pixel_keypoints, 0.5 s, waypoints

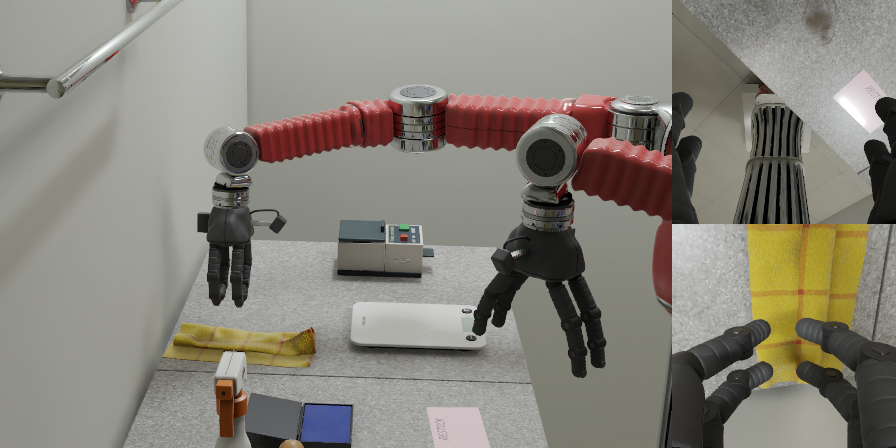R -173 116 1822, -3 98 21, -9 20 -97, 17, tips 18 -17 146, 18 17 147, -18 17 146, -18 -17 146. L 241 140 1340, -1 94 33, -68 -25 69, 126, tips 18 74 147, 18 -74 147, -18 -74 147, -18 74 147. Camera 1656, 2 -94 -33

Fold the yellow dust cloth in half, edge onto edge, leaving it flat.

R448511494449615493436620499t500502501i500498500m500497501r500502501 L706532500
